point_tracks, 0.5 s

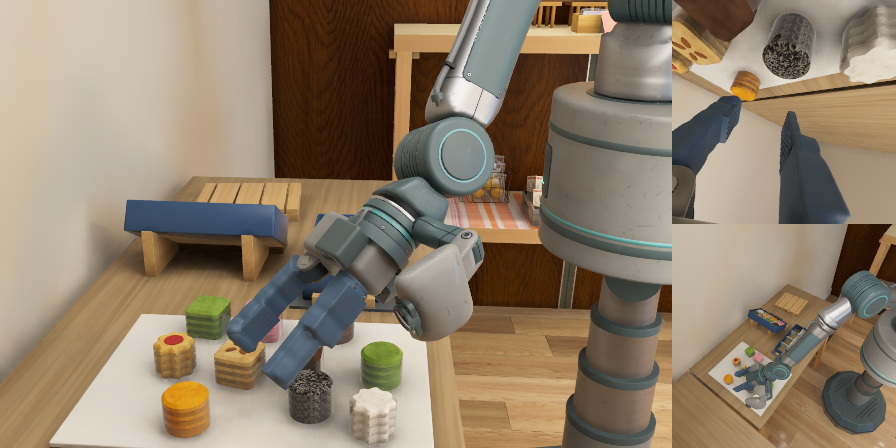R -51 125 613, -62 75 -24, 62 28 -73, 53. Base. Camera 416, 0 -94 -35
0: (360.6, 261.3, 0.641)
1: (254.5, 348.9, 0.639)
2: (301.6, 384.8, 0.586)
base: (0.000, 0.000, 0.000)

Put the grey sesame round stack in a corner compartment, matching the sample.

0: (372.8, 246.5, 0.678)
1: (283.6, 343.2, 0.651)
2: (348.6, 368.1, 0.613)
